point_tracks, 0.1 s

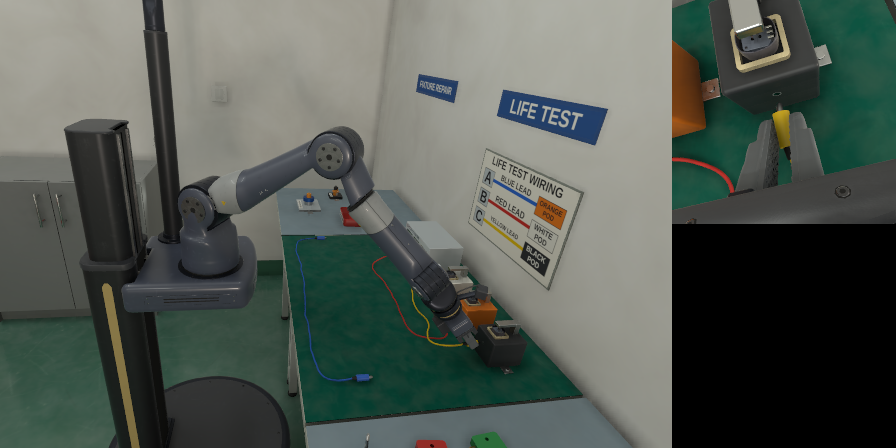R 324 281 943, 55 71 44, 18 41 -89, 12. Base. Camera 665, 8 -91 -40
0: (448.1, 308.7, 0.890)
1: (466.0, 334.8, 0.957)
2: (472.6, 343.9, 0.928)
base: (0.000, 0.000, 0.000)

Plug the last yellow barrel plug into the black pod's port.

0: (451.6, 309.1, 0.892)
1: (470.5, 336.8, 0.953)
2: (474.7, 342.4, 0.935)
